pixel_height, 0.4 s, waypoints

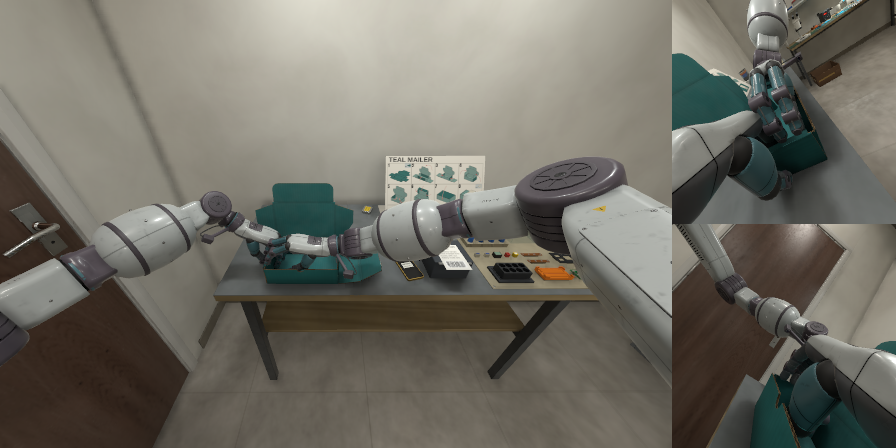R -174 498 506, -70 71 4, -71 -70 2, 55, tips 22 23 153, 30 96 154, 6 100 155. L -220 536 558, 9 100 1, -99 9 -14, 7, tips 21 -47 152, 30 -72 154, 5 -77 154. Base. Head 0 34. Camera 560, 0 56 83, 100 0 0

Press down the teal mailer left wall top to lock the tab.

R281269037497501492483t500500500i500484498m501465489 L271261023500501500499i500500500m500500500 B500500500 E499500
